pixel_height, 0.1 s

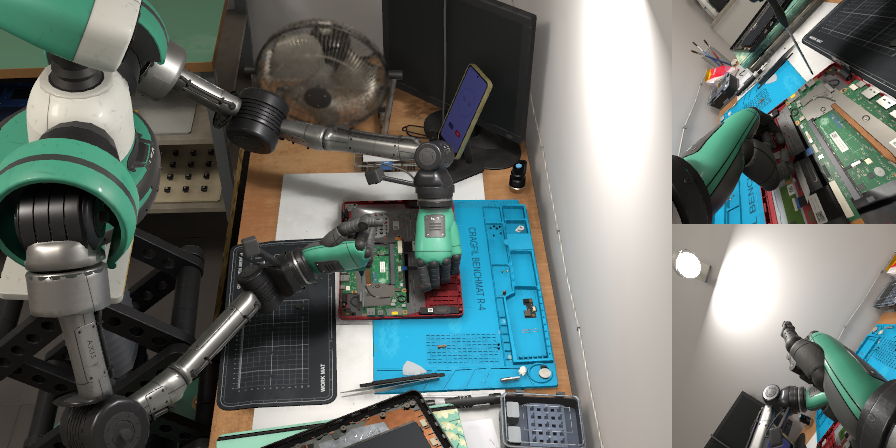R -1 1019 1141, 54 -35 76, 78 -13 -61, 0, tips 54 100 77, 23 46 56, 5 45 53, -12 42 47, -29 40 43. L 86 1236 1175, 0 100 1, 3 -1 100, 1, tips 18 -35 106, 18 -59 108, 7 -43 74, -10 -40 65, -21 -39 59. Base. Camera 1246, -4 68 73, 100 6 0

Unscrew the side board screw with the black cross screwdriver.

R384209225501547502500t501500500i500501499m500502499r500501500l500501500 L425282004501500500502i498496503m500500501r500500500l501501499 B500500500
